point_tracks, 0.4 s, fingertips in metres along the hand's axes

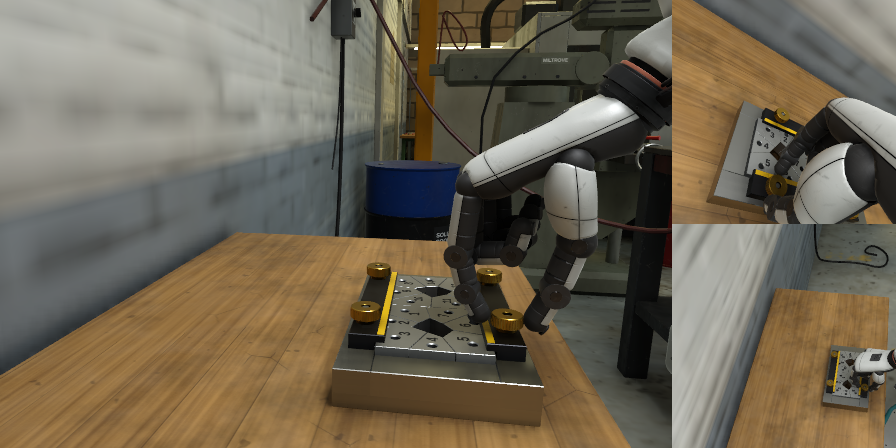R 157 74 472, -3 98 21, -91 -12 41, 14, tips 20 42 177, 25 91 178, 10 63 98, -14 59 89, -30 58 80. Base. Camera 243, 1 -98 -20
0: (520.9, 173.4, 0.446)
1: (526.6, 308.2, 0.465)
2: (488.0, 301.6, 0.479)
3 thumb: (0.020, 0.042, 0.177)
4 index: (0.025, 0.091, 0.178)
5 middle: (0.010, 0.063, 0.098)
6 ring: (-0.014, 0.059, 0.089)
7 little: (-0.030, 0.058, 0.080)
base: (0.000, 0.000, 0.000)

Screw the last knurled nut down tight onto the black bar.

0: (520.9, 173.5, 0.446)
1: (518.6, 306.9, 0.468)
2: (495.7, 303.0, 0.476)
3 thumb: (0.008, 0.056, 0.176)
4 index: (0.038, 0.078, 0.177)
6 ring: (-0.014, 0.059, 0.088)
